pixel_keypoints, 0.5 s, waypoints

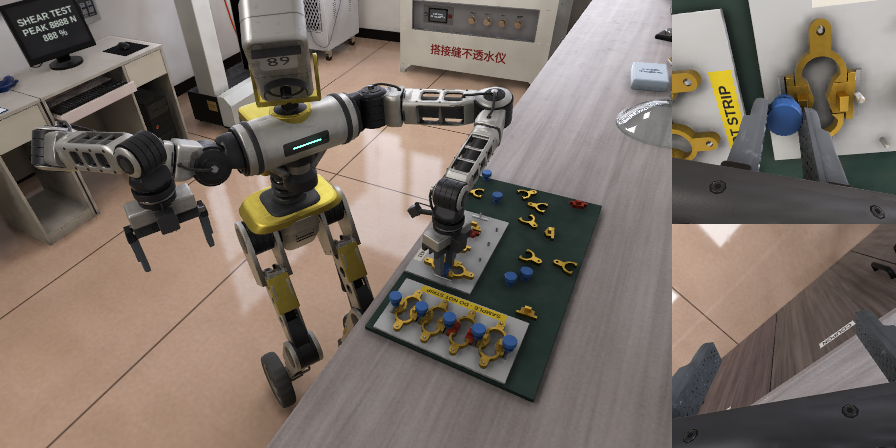R -293 51 904, 8 77 63, 87 -36 34, 110. L 255 99 1149, 8 77 63, 78 -44 44, 26. Base. Camera 881, -8 -77 -63

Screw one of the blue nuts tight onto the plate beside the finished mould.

R323462500 L610503500611562488602560512 B500500500
